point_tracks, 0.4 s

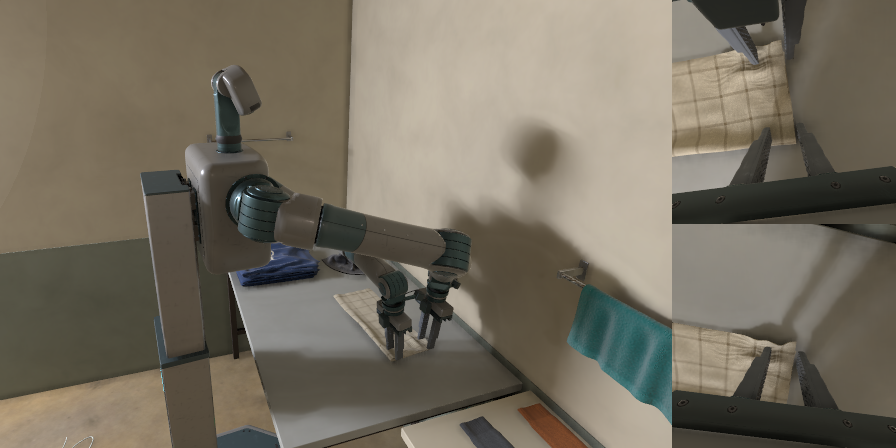R 297 384 1450, -10 91 39, 43 40 -81, 41. L 186 402 1398, 8 87 48, 44 40 -81, 41. Base. Camera 900, 2 -93 -36
0: (432.0, 308.8, 1.403)
1: (419.6, 333.6, 1.475)
2: (430.6, 345.0, 1.426)
10: (392.8, 320.4, 1.341)
11: (398.8, 355.6, 1.373)
12: (388.3, 343.5, 1.422)
base: (0.000, 0.000, 0.000)

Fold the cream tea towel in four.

0: (431.6, 310.8, 1.406)
1: (419.6, 335.6, 1.478)
2: (430.6, 346.9, 1.429)
10: (392.5, 322.6, 1.343)
11: (398.3, 357.9, 1.375)
12: (388.0, 345.8, 1.425)
